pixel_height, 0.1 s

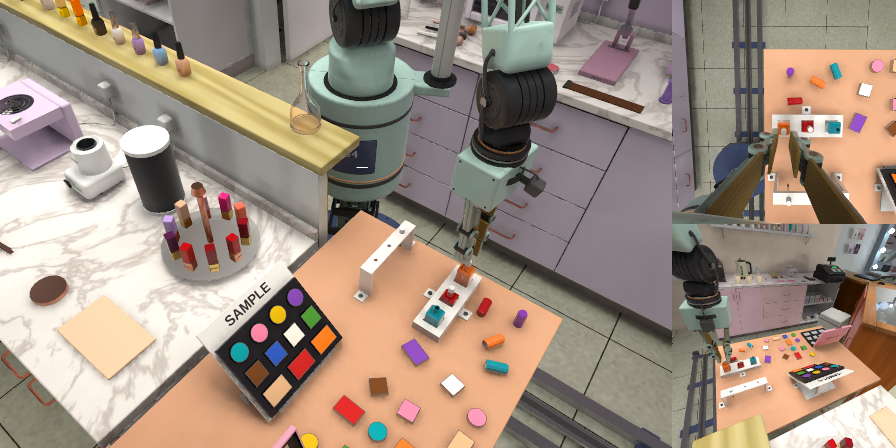R 268 738 644, 0 100 0, -71 0 -70, 21. Base. Camera 854, 1 72 69, 100 -1 0

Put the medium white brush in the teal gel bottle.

R452237124500483500501
